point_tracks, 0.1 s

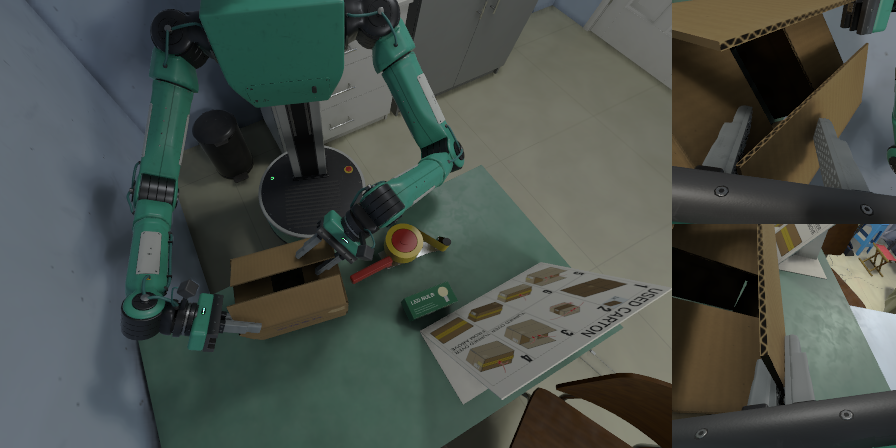R -172 215 642, 91 21 36, 22 47 -85, 3. L -58 84 689, -73 59 35, -68 -65 -34, 51. Base. Camera 1658, -3 -41 -91
0: (193.2, 318.5, 0.600)
1: (254.1, 320.2, 0.652)
2: (254.1, 328.4, 0.633)
10: (349.0, 229.5, 0.647)
11: (298.3, 250.5, 0.677)
12: (320.5, 269.4, 0.701)
base: (0.000, 0.000, 0.000)

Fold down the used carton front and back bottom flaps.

0: (194.1, 318.7, 0.600)
1: (254.5, 320.5, 0.655)
2: (254.7, 328.0, 0.637)
10: (349.0, 229.7, 0.647)
11: (298.6, 250.9, 0.677)
12: (320.4, 269.4, 0.701)
